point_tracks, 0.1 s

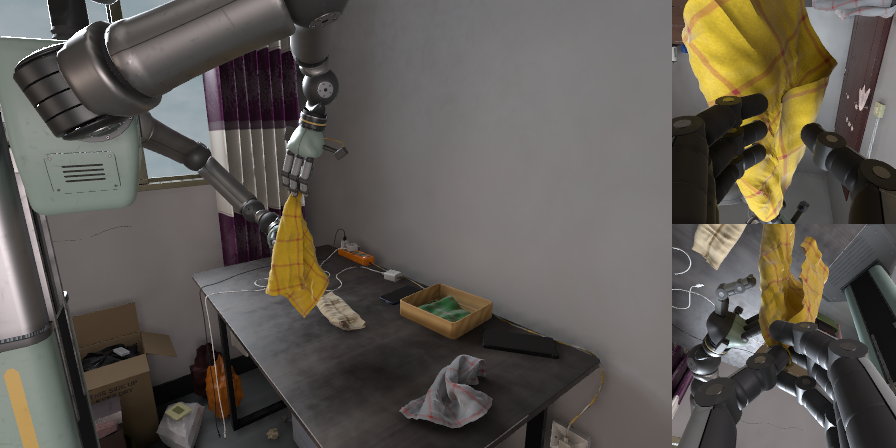R -90 -85 871, -25 87 43, -34 33 -88, 0, tips 0 -5 146, 23 -2 145, 0 10 150, -23 -2 145. L -110 76 989, 42 33 -85, 91 -14 40, 26, tips 0 23 145, 23 -21 146, 0 -21 147, -23 -21 146. Base. Camera 1255, -4 -97 -23
0: (308.1, 137.9, 0.820)
1: (298.9, 185.9, 0.880)
2: (295.2, 188.0, 0.862)
3: (0.000, -0.005, 0.146)
4: (0.023, -0.002, 0.145)
5: (0.000, 0.010, 0.150)
6: (-0.023, -0.002, 0.145)
10: (280.9, 235.3, 1.091)
11: (302.1, 249.7, 0.998)
12: (285.8, 252.6, 0.980)
13: (0.000, 0.023, 0.145)
14: (0.023, -0.021, 0.146)
15: (0.000, -0.021, 0.147)
16: (-0.023, -0.021, 0.146)
base: (0.000, 0.000, 0.000)

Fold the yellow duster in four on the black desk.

0: (308.0, 137.8, 0.820)
1: (298.8, 185.8, 0.880)
2: (295.1, 187.9, 0.863)
3: (0.000, 0.003, 0.142)
4: (0.023, -0.001, 0.145)
5: (0.000, -0.003, 0.145)
10: (282.5, 236.9, 1.079)
11: (304.0, 251.8, 0.986)
12: (287.7, 254.6, 0.968)
16: (-0.023, -0.021, 0.147)
